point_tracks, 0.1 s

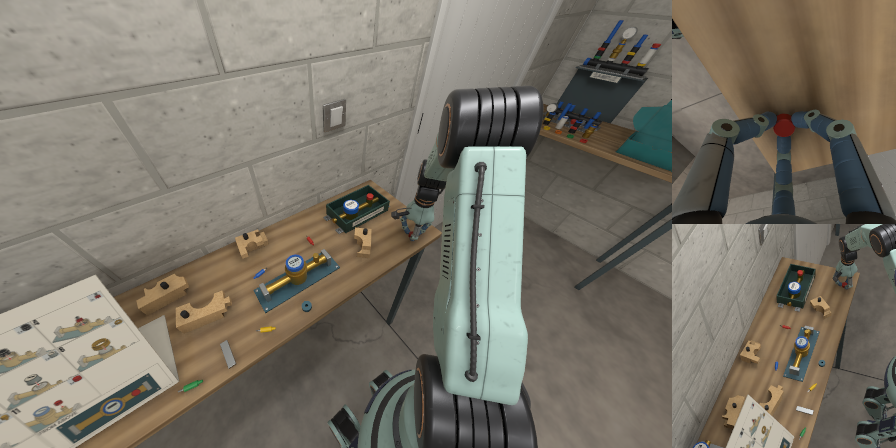R 271 34 849, 1 68 73, 26 -71 66, 21, tips 0 -18 146, 16 9 146, -16 9 147. Base. Camera 655, 0 -69 -73
0: (420.5, 207.9, 0.761)
1: (411.6, 236.9, 0.835)
2: (412.1, 228.4, 0.862)
3: (0.000, -0.018, 0.146)
4: (0.016, 0.009, 0.146)
5: (-0.016, 0.009, 0.147)
base: (0.000, 0.000, 0.000)

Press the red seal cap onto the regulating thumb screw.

0: (420.5, 206.9, 0.758)
1: (411.6, 236.5, 0.831)
2: (412.1, 227.4, 0.860)
3: (0.000, 0.016, 0.121)
4: (-0.023, -0.014, 0.108)
5: (0.024, -0.014, 0.107)
